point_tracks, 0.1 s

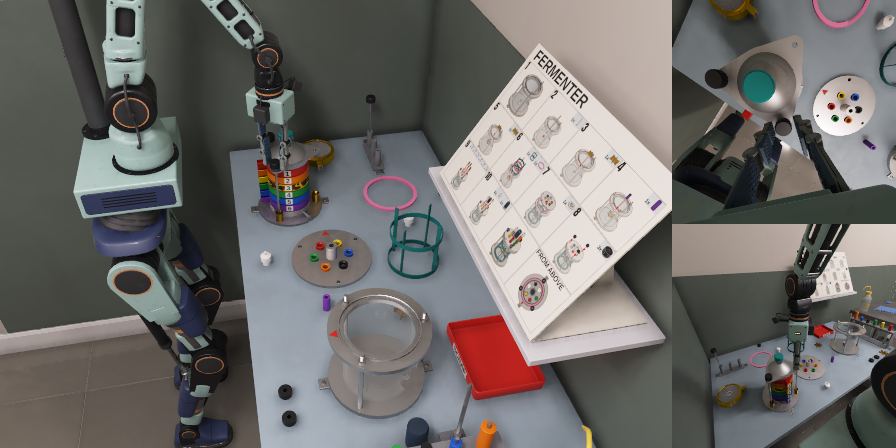R -148 -161 1467, 0 74 67, 90 29 -33, 35. Base. Camera 1065, 0 -75 -67
0: (270.7, 114.9, 1.387)
1: (264.7, 154.3, 1.476)
2: (284.2, 160.2, 1.458)
base: (0.000, 0.000, 0.000)

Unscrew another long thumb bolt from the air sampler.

0: (270.6, 114.8, 1.387)
1: (271.5, 155.5, 1.473)
2: (277.2, 158.8, 1.462)
